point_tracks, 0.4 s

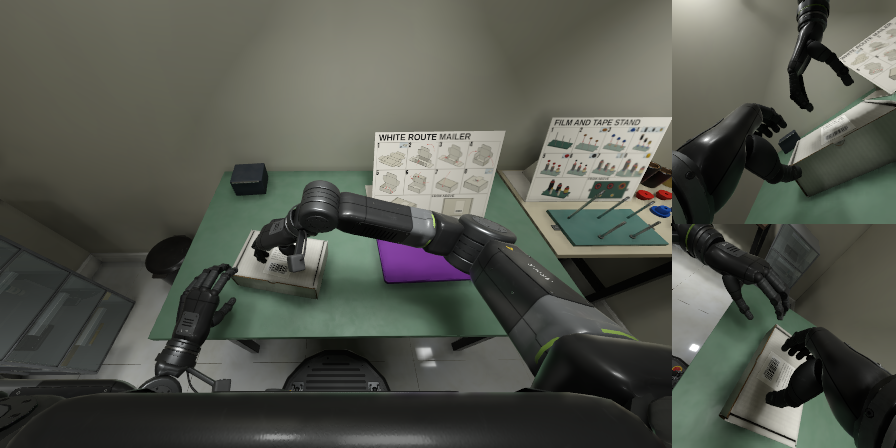R -134 88 546, -1 61 79, -99 -13 10, 72, tips 14 3 125, 21 90 126, 4 90 126, -13 90 122, -27 90 109. L -250 150 535, 13 -23 96, -10 96 24, 68, tips 15 -6 125, 21 -88 125, 4 -89 125, -13 -86 122, -27 -89 109. Base. Head 0 52. Camera 645, 0 -62 -79
0: (268.7, 229.9, 0.452)
1: (298.2, 261.8, 0.542)
2: (261.9, 256.2, 0.551)
3: (0.014, 0.003, 0.125)
4: (0.021, 0.090, 0.126)
5: (0.004, 0.090, 0.126)
6: (-0.013, 0.090, 0.122)
7: (-0.027, 0.090, 0.109)
10: (193.1, 317.8, 0.420)
11: (230.5, 301.8, 0.546)
12: (230.1, 269.0, 0.525)
13: (0.015, -0.006, 0.125)
14: (0.021, -0.088, 0.125)
15: (0.004, -0.089, 0.125)
16: (-0.013, -0.086, 0.122)
17: (-0.027, -0.089, 0.109)
base: (0.000, 0.000, 0.000)
head: (-0.001, 0.900)

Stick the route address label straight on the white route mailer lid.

0: (302.0, 218.9, 0.405)
1: (328.5, 256.0, 0.495)
2: (288.0, 250.0, 0.504)
3: (0.015, 0.003, 0.125)
5: (0.004, 0.091, 0.126)
7: (-0.028, 0.093, 0.108)
10: (178.1, 317.1, 0.402)
11: (220.4, 301.5, 0.529)
12: (219.5, 265.4, 0.506)
13: (0.015, -0.003, 0.125)
14: (0.021, -0.091, 0.125)
15: (0.004, -0.091, 0.125)
16: (-0.012, -0.091, 0.121)
head: (0.001, 0.899)
